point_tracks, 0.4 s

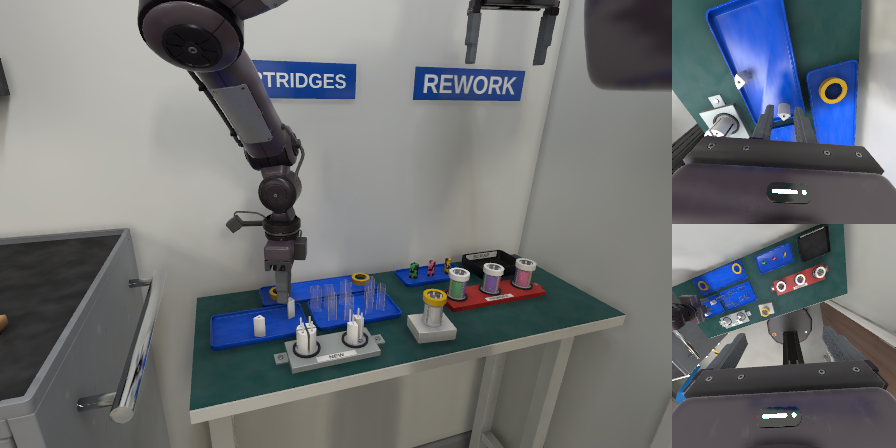R 287 -283 624, -2 94 34, 100 -1 8, 110. L -102 134 729, -2 94 34, 4 -34 94, 28. Base. Camera 439, 2 -94 -34
0: (517.6, -27.1, 0.583)
1: (467.3, 55.0, 0.619)
2: (541.2, 56.8, 0.629)
10: (281.3, 234.6, 0.688)
11: (285.3, 284.8, 0.752)
12: (281.2, 297.4, 0.707)
base: (0.000, 0.000, 0.000)

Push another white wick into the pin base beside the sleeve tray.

0: (517.7, -27.3, 0.583)
1: (467.4, 54.9, 0.618)
2: (541.3, 56.7, 0.628)
10: (281.8, 237.0, 0.690)
11: (285.7, 286.8, 0.754)
12: (281.6, 299.5, 0.708)
